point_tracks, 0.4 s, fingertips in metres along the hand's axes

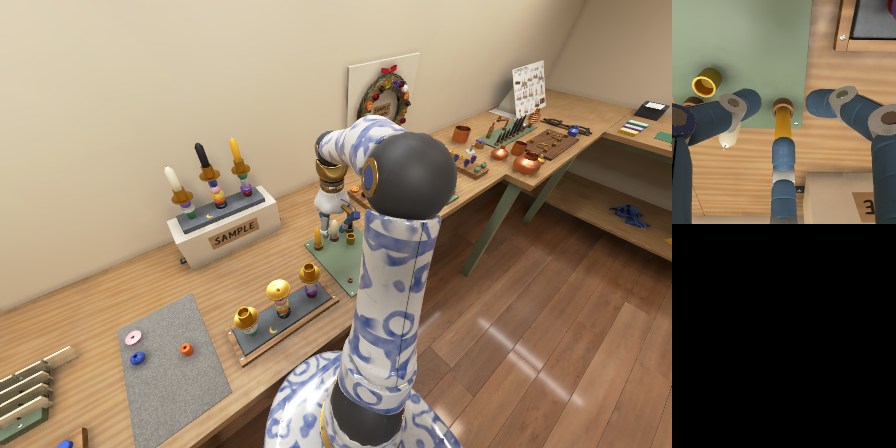R -11 16 744, -1 72 69, -99 9 -11, 36, tips 0 -26 147, 22 13 146, -23 13 146. Base. Camera 683, 0 -72 -69
0: (331.0, 195.1, 0.662)
1: (340.9, 227.6, 0.748)
2: (321.4, 229.5, 0.741)
3 thumb: (0.000, -0.026, 0.147)
4 index: (0.022, 0.013, 0.146)
5 middle: (-0.023, 0.013, 0.146)
base: (0.000, 0.000, 0.000)

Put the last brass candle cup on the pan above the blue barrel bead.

0: (348.4, 187.2, 0.729)
1: (355.9, 217.6, 0.815)
2: (338.0, 219.5, 0.809)
3 thumb: (0.000, -0.027, 0.147)
4 index: (0.023, 0.013, 0.146)
